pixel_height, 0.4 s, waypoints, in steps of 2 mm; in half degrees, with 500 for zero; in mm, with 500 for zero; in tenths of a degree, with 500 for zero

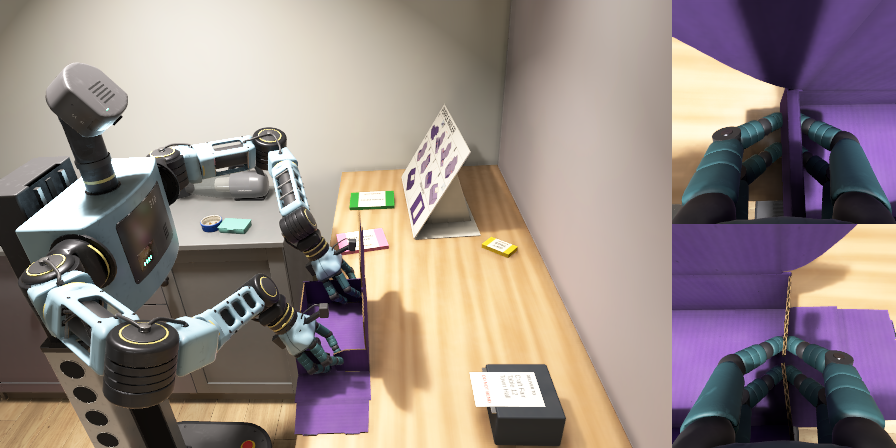R -79 762 742, 58 81 -2, -4 0 -100, 0, tips 19 -5 129, 19 7 130, -19 6 130, -19 -6 130. L -35 764 962, 48 87 -10, -8 -8 -99, 2, tips 19 12 129, 19 -7 128, -19 -7 128, -19 12 128. Base. Camera 1643, -5 51 86, 100 9 0

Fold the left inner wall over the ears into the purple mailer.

R331362438500500501500t499522486i500465474m500466474r500534475 L347293441506494470498t500489495i500513494m500512495r500492496 B500500500
